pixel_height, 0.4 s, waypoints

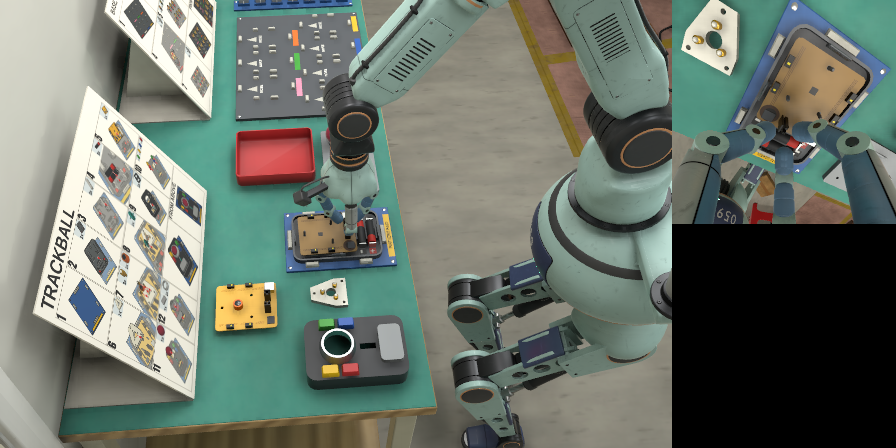R 25 905 746, 1 100 0, -9 0 100, 19, tips 0 -18 147, 15 9 146, -15 9 146. Base. Camera 972, 0 78 63, 100 -1 0

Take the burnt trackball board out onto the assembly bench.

R346228040500499500501t500499499i500500500m500500500 B500500500
